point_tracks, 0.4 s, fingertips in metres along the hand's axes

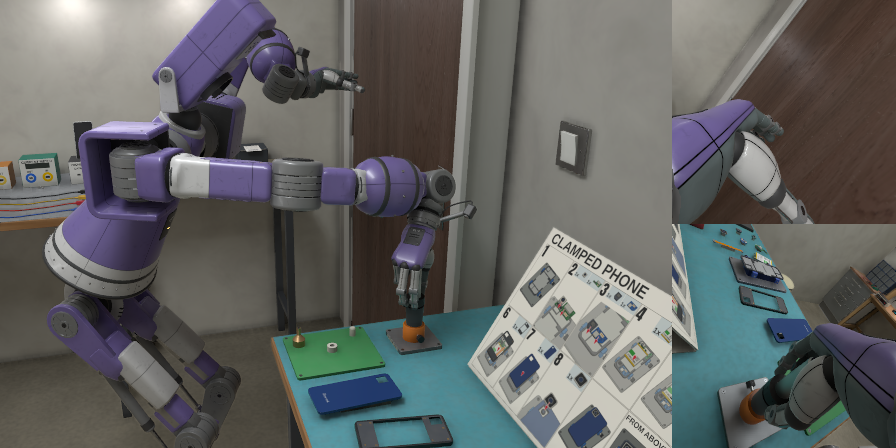R 156 143 1241, 0 94 35, -50 30 -81, 35, tips 16 21 125, 25 71 126, 6 71 125, -10 42 56. L 52 -352 1577, 97 16 20, 12 44 -89, 96, tips 15 12 123, 21 -106 124, 4 -106 125, -13 -107 122. Base. Camera 664, 0 -94 -35
0: (417.0, 239.1, 1.199)
1: (419.6, 290.0, 1.264)
2: (408.5, 301.2, 1.219)
3 thumb: (0.016, 0.021, 0.125)
4 index: (0.025, 0.071, 0.126)
5 middle: (0.006, 0.071, 0.125)
6 ring: (-0.010, 0.042, 0.056)
10: (309.0, 72.9, 1.553)
11: (359.2, 88.4, 1.525)
12: (352.4, 77.3, 1.629)
13 thumb: (0.015, 0.012, 0.123)
14 index: (0.021, -0.106, 0.124)
15 middle: (0.004, -0.106, 0.125)
16 ring: (-0.013, -0.107, 0.122)
base: (0.000, 0.000, 0.000)

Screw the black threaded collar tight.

0: (416.9, 239.1, 1.199)
1: (408.1, 288.5, 1.270)
2: (420.1, 303.3, 1.210)
3 thumb: (0.015, 0.016, 0.125)
4 index: (0.024, 0.077, 0.126)
5 middle: (0.006, 0.077, 0.125)
6 ring: (-0.010, 0.041, 0.062)
10: (308.8, 72.9, 1.553)
11: (359.0, 88.4, 1.525)
12: (352.3, 77.3, 1.629)
